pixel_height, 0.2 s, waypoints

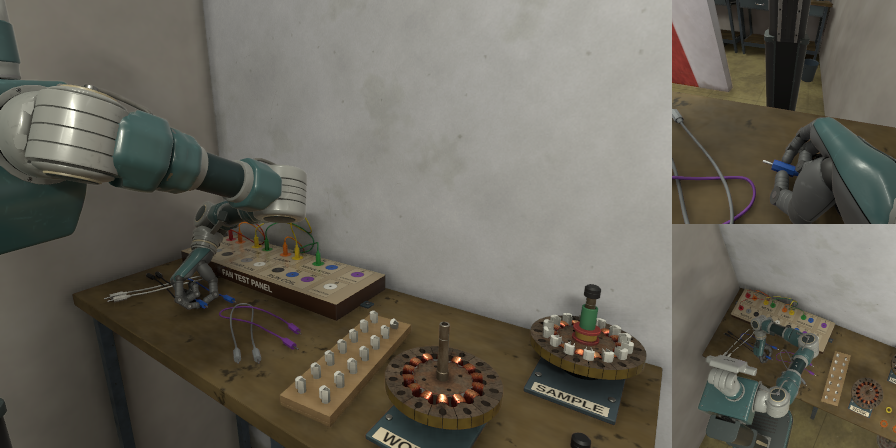R -307 426 836, 35 86 -37, -74 1 -68, 2, tips 18 34 106, 18 57 108, 7 43 67, -10 41 60, -21 40 54. Base. Camera 439, -1 28 96, 100 3 0

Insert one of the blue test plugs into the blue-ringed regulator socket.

R201303025500500500499t500502499i501496498m500500500r500501500l500500500 B500500500
